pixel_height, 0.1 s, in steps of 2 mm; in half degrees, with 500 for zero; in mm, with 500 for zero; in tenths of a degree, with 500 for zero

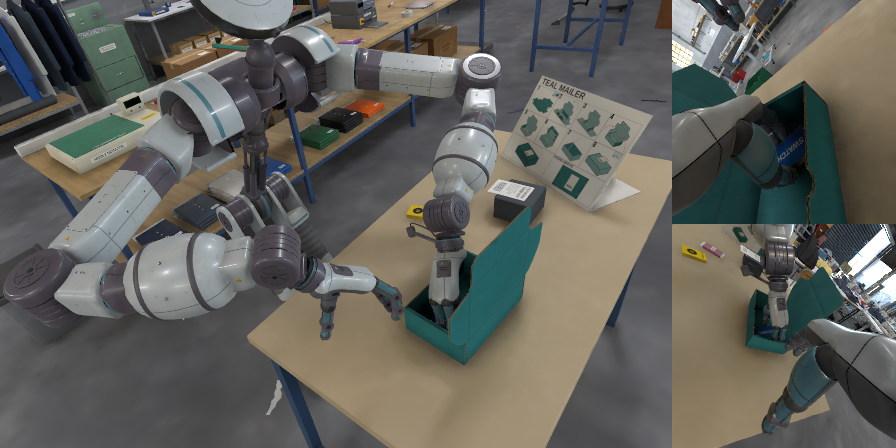R -69 680 576, 3 100 -9, 95 0 30, 119, tips 21 -14 152, 30 130 153, 6 130 155. L 144 845 692, 23 97 -10, 35 1 94, 49, tips 21 -21 153, 30 -93 155, 6 -88 154. Base. Camera 1673, -10 60 80, 99 17 0

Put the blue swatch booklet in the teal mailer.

R358319497t500500500i500500500m500500500 L454317413501500500501t500500500i500499500m500499500
